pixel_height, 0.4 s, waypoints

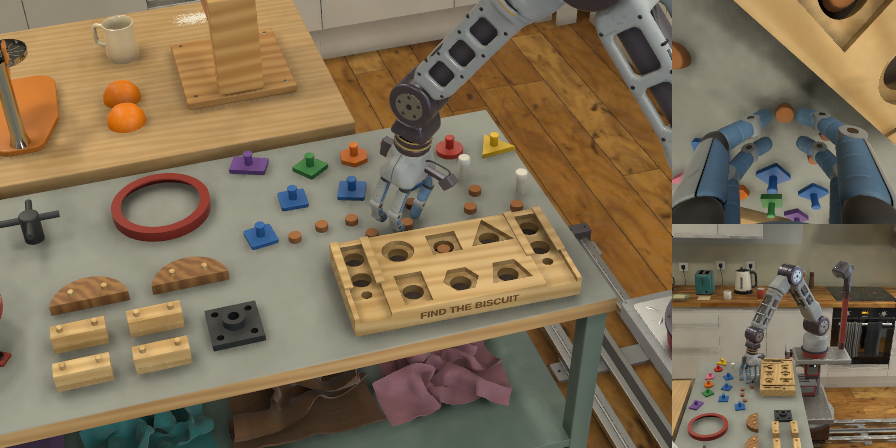R 55 1103 1408, -14 98 11, -62 0 -78, 26, tips 18 -20 146, 18 22 147, -18 22 146, -18 -22 146. Base. Camera 1126, -3 62 78, 100 5 0

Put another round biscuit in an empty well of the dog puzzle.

R398214018500500500477t500508499i500489498m500489499r500511499
